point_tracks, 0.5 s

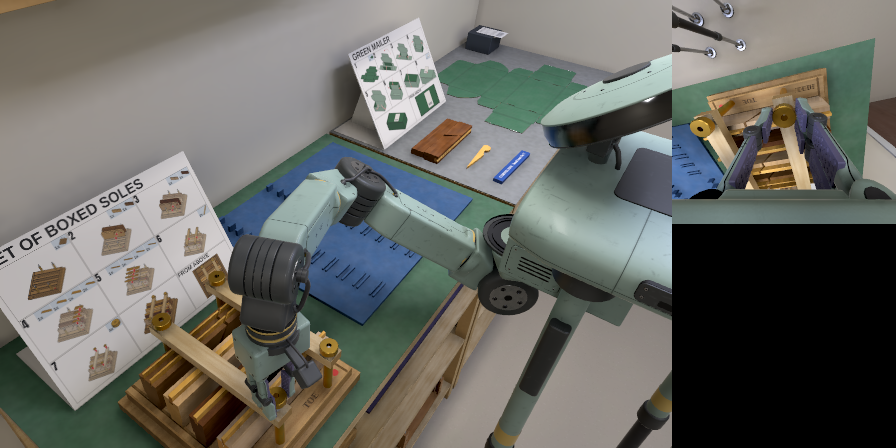R -84 238 724, -4 77 64, -76 40 -52, 28. Base. Camera 831, 3 -77 -64
0: (271.3, 338.8, 0.647)
1: (288.8, 382.3, 0.737)
2: (260.8, 401.8, 0.712)
base: (0.000, 0.000, 0.000)

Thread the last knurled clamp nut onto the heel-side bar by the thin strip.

0: (271.2, 344.6, 0.654)
1: (286.5, 388.6, 0.741)
2: (264.4, 404.2, 0.721)
